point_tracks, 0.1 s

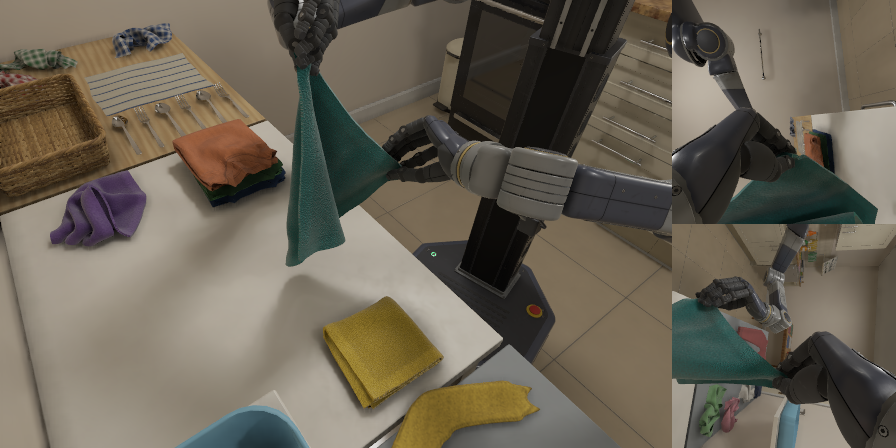R -35 -186 494, -1 100 -7, 99 0 -11, 0, tips 18 42 124, 22 54 127, 4 45 125, -13 47 121, -28 49 110. L 92 -83 664, -76 20 62, -24 80 -55, 0, tips 14 -39 125, 22 -52 126, 3 -48 126, -13 -47 122, -27 -49 110. Base. Camera 1415, 0 -70 -71
0: (305.7, -41.7, 0.503)
1: (295.9, 59.5, 0.496)
2: (313.3, 58.7, 0.493)
3: (0.018, 0.042, 0.124)
4: (0.022, 0.054, 0.127)
5: (0.004, 0.045, 0.125)
6: (-0.013, 0.047, 0.121)
7: (-0.028, 0.049, 0.110)
10: (470.5, 143.4, 0.590)
11: (394.5, 173.1, 0.658)
12: (396.6, 163.5, 0.669)
13: (0.014, -0.039, 0.125)
14: (0.022, -0.052, 0.126)
15: (0.003, -0.048, 0.126)
16: (-0.013, -0.047, 0.122)
17: (-0.027, -0.049, 0.110)
base: (0.000, 0.000, 0.000)

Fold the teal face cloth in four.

0: (306.2, -35.1, 0.495)
1: (292.6, 69.5, 0.494)
2: (309.6, 69.0, 0.490)
3: (0.021, 0.083, 0.097)
4: (0.018, 0.022, 0.111)
5: (0.005, 0.034, 0.117)
7: (-0.027, 0.050, 0.110)
10: (477.6, 133.3, 0.588)
11: (402.6, 168.7, 0.657)
12: (403.6, 158.7, 0.668)
13: (0.022, -0.084, 0.096)
14: (0.018, -0.023, 0.111)
15: (0.006, -0.034, 0.117)
